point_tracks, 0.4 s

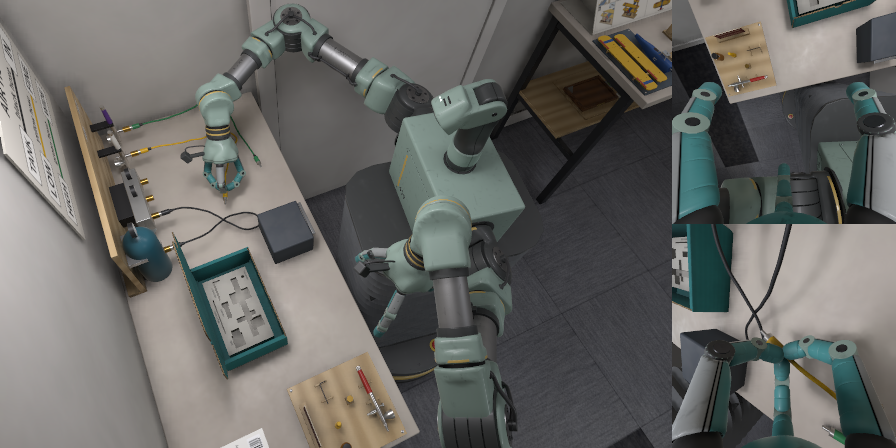R -295 -88 1277, -1 87 49, -10 -49 87, 3, tips 0 -9 129, 8 2 133, -10 3 133. L 101 123 887, -22 50 84, -65 -71 25, 142, tips 0 82 147, 71 -41 147, -71 -41 147. Base. Camera 1166, 6 -47 -88
0: (219.0, 146.9, 1.219)
1: (223.6, 191.6, 1.267)
2: (224.4, 188.0, 1.287)
3: (0.000, -0.009, 0.129)
4: (0.008, 0.002, 0.133)
5: (-0.010, 0.003, 0.133)
10: (412.8, 261.7, 0.787)
11: (360.4, 257.8, 0.908)
12: (420.4, 323.4, 0.867)
13: (0.000, 0.082, 0.147)
14: (0.071, -0.041, 0.147)
15: (-0.071, -0.041, 0.147)
base: (0.000, 0.000, 0.000)

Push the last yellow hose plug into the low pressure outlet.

0: (218.1, 146.4, 1.215)
1: (222.8, 191.0, 1.265)
2: (223.5, 187.8, 1.282)
3: (0.000, -0.005, 0.128)
4: (-0.006, -0.004, 0.122)
5: (0.004, -0.003, 0.123)
10: (412.9, 261.5, 0.787)
11: (360.4, 257.7, 0.908)
12: (420.4, 323.3, 0.867)
